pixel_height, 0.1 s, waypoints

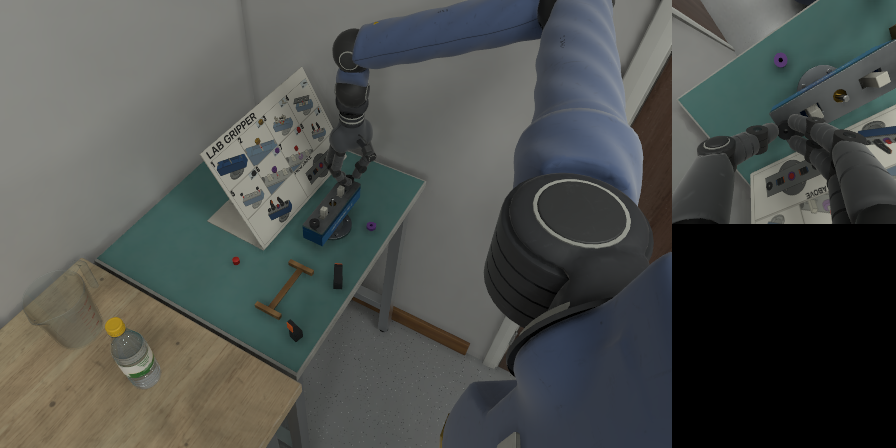R 42 952 981, 1 100 1, -90 1 -43, 12, tips 0 -19 177, 15 14 178, -15 18 178. Base. Camera 1071, 0 76 65, 100 0 0

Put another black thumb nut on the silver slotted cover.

R349174117500570501488t500506498i500497499m500497499 B500500500
